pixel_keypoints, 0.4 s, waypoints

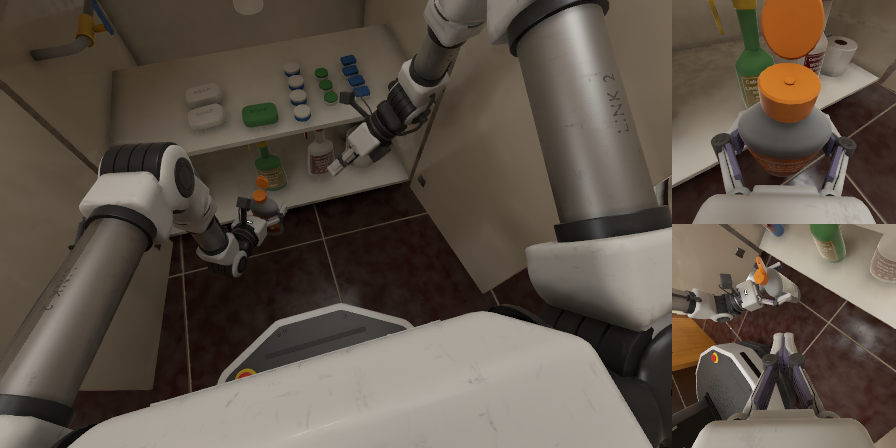R -1 -125 732, -63 46 62, 50 -38 78, 0. L -183 -54 885, 27 -62 73, 96 26 -13, 80. Camera 981, 0 -45 -89

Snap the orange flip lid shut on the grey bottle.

R530390537500445547507443543 L429514500473493484447467497
